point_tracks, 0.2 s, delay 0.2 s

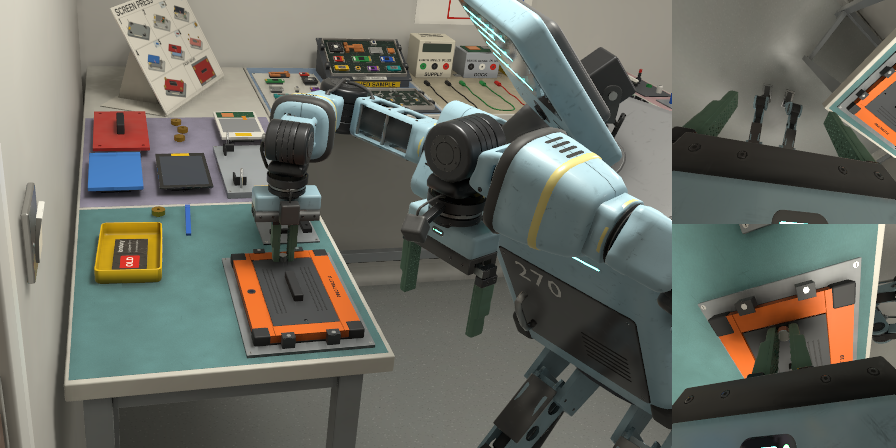R -93 52 1408, -8 89 44, 97 -3 23, 14. L 131 98 1006, -8 89 44, -60 -40 70, 110. Base. Camera 713, 8 -89 -44
0: (285.8, 189.9, 1.356)
1: (272.3, 252.7, 1.404)
2: (291.7, 252.0, 1.412)
10: (453.2, 215.6, 0.953)
11: (405.4, 278.5, 1.052)
12: (476.7, 326.8, 0.961)
base: (0.000, 0.000, 0.000)

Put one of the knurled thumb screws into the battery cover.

0: (285.7, 189.2, 1.355)
1: (270.1, 255.0, 1.394)
2: (293.7, 248.7, 1.422)
10: (453.3, 215.6, 0.953)
11: (405.5, 278.5, 1.052)
12: (476.8, 326.9, 0.961)
